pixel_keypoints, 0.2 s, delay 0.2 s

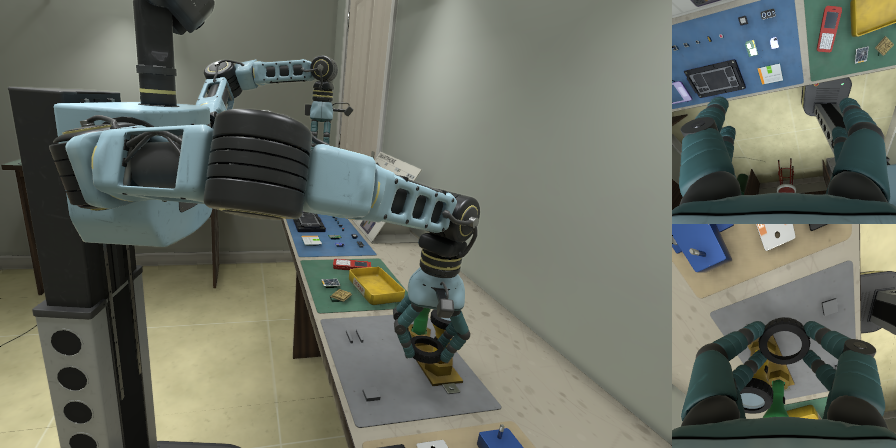R 147 196 623, -7 95 31, -99 -9 7, 39, tips 19 -27 131, 19 28 131, -19 29 131, -19 -28 131. L -49 -228 1153, -7 95 31, 2 31 -95, 112, tips 19 66 131, 19 -66 131, -19 -66 131, -19 66 131. Base. Camera 467, 7 -95 -31

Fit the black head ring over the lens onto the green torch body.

R606485570607585569583582564t500508498i500486497m500486496r500513497 L485323500 B500500500
